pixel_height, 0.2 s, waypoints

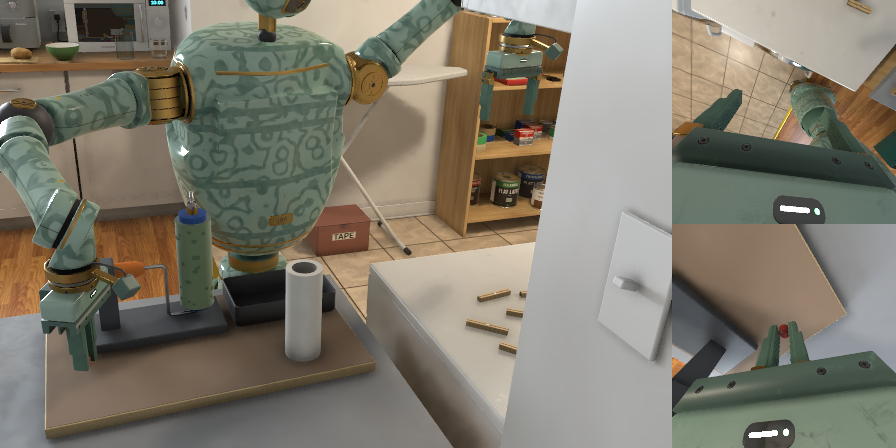R -337 570 796, 0 100 0, -10 0 -99, 14. L 363 329 1352, 0 100 0, -86 0 -51, 110. Base. Camera 635, 1 40 92, 100 -4 0

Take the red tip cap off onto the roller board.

R084375035499504500486 L506110305 B500500500
